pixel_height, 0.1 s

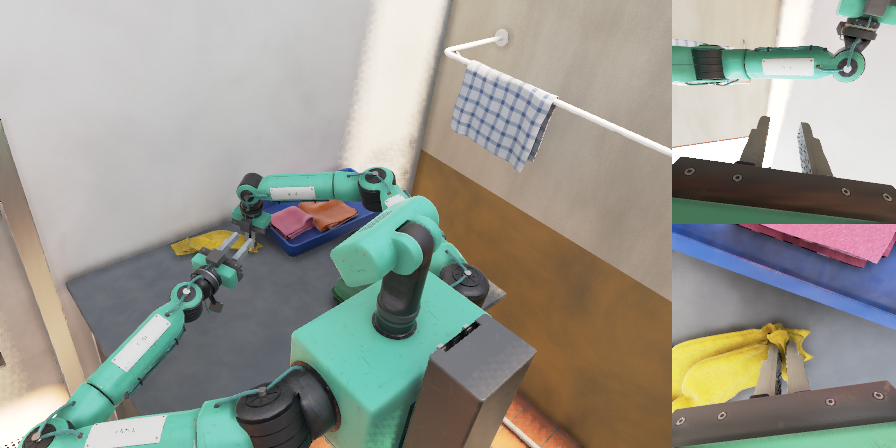R -168 1084 1277, 0 100 1, 93 1 -37, 7. L -157 847 1003, 46 -16 87, -89 -2 46, 32. Base. Camera 1100, 5 61 79, 100 -9 0

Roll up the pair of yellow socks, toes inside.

R251243012500500500499 L241240253 B500500500
